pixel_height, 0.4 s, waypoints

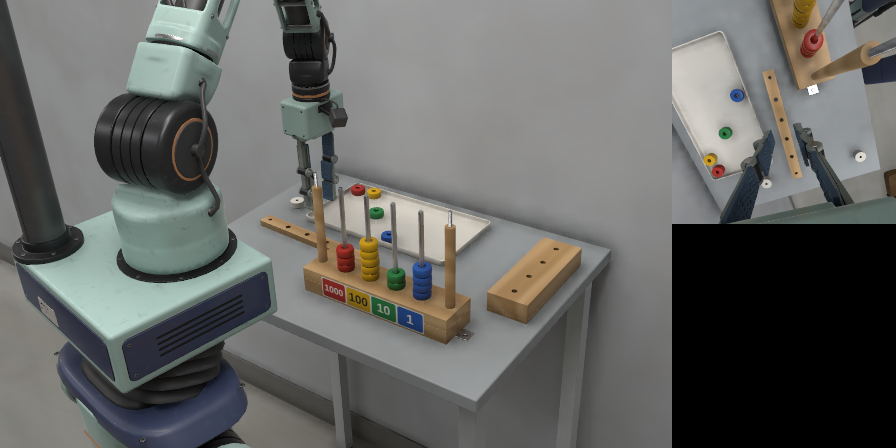R -74 667 1310, 0 100 -1, -66 -1 -75, 36. Base. Camera 781, -3 49 87, 100 7 0

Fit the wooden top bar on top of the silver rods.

R315218054501501500500 B500500500
